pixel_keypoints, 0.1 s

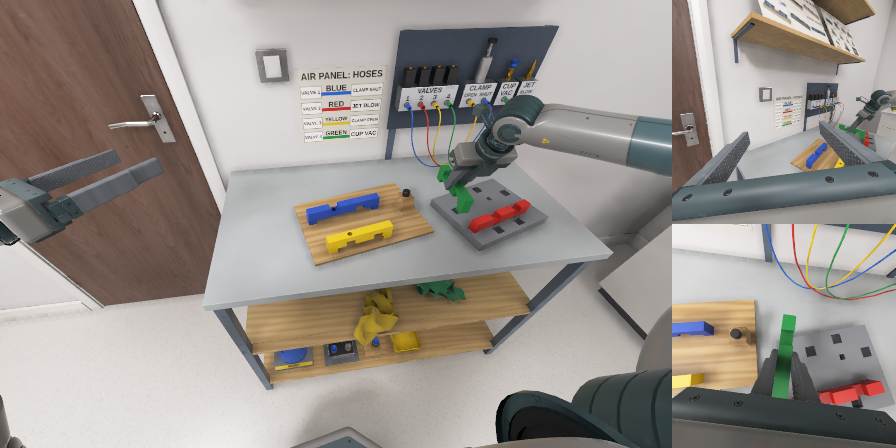R 329 -111 757, -5 32 94, 99 -7 8, 23. L -339 -101 448, 50 -56 66, 86 22 -47, 128. Base. Camera 583, 0 -70 -71

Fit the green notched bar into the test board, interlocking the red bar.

R667407491632443490638441491 L207462500319416500274400500 B500500500
